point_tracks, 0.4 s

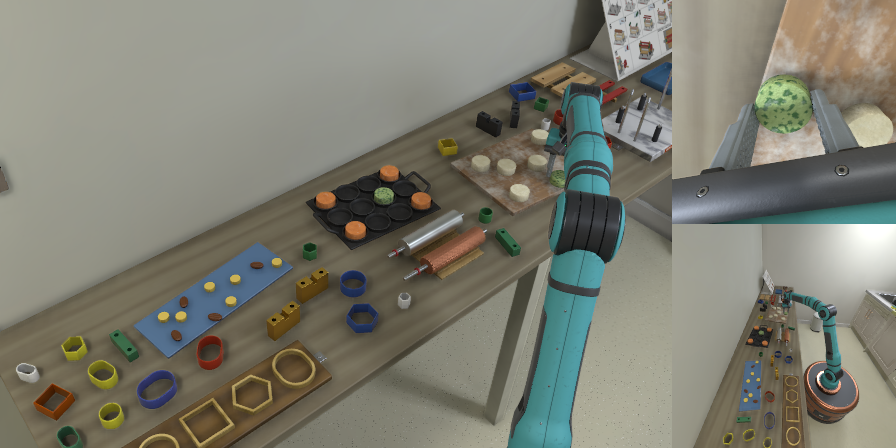R 591 -130 1844, -1 74 67, -91 -29 30, 49. Camera 1181, 0 -74 -67
0: (570.7, 135.8, 1.764)
1: (573.3, 177.0, 1.834)
2: (546.9, 170.1, 1.855)

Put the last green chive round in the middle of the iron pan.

0: (552.8, 120.9, 1.720)
1: (556.0, 163.5, 1.791)
2: (529.6, 156.7, 1.811)
